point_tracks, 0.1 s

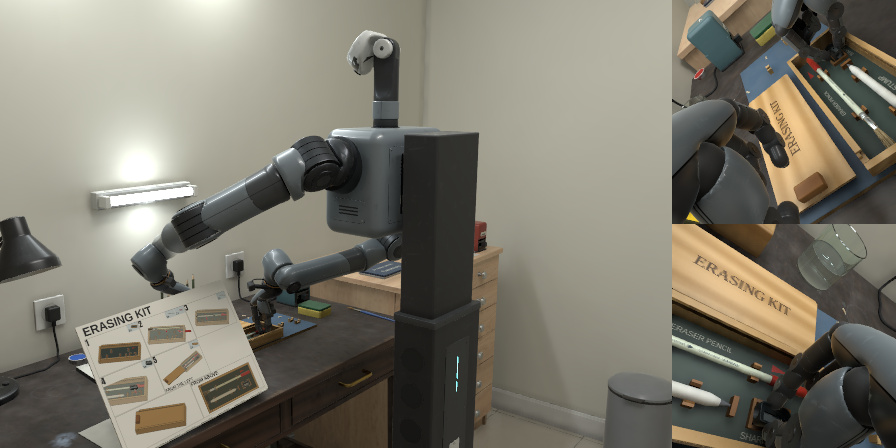R -207 304 1921, 13 99 10, -56 -1 83, 3, tips 17 32 123, 24 58 125, 6 45 64, -14 43 56. L -419 278 1851, 0 98 17, -62 14 -78, 16, tips 17 -24 108, 26 -69 109, 6 -43 75, -13 -40 67. Base. Camera 696, 0 -98 -19
0: (257.8, 287.5, 1.909)
1: (265.7, 328.4, 1.912)
2: (262.0, 327.3, 1.931)
3: (0.017, 0.032, 0.123)
4: (0.024, 0.058, 0.125)
5: (0.006, 0.045, 0.064)
6: (-0.014, 0.043, 0.056)
10: (183.4, 280.8, 1.830)
11: (180.0, 324.0, 1.837)
12: (190.2, 320.7, 1.865)
13: (0.017, -0.024, 0.108)
14: (0.026, -0.069, 0.109)
15: (0.006, -0.043, 0.075)
16: (-0.013, -0.040, 0.067)
base: (0.000, 0.000, 0.000)

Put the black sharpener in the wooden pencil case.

0: (256.8, 288.8, 1.906)
1: (265.8, 329.2, 1.914)
2: (262.6, 328.1, 1.931)
3: (0.020, 0.045, 0.120)
4: (0.023, 0.045, 0.120)
5: (0.006, 0.045, 0.063)
6: (-0.013, 0.043, 0.056)
10: (183.4, 280.8, 1.830)
11: (180.0, 324.0, 1.837)
12: (190.1, 320.8, 1.865)
13: (0.017, -0.024, 0.109)
15: (0.006, -0.044, 0.075)
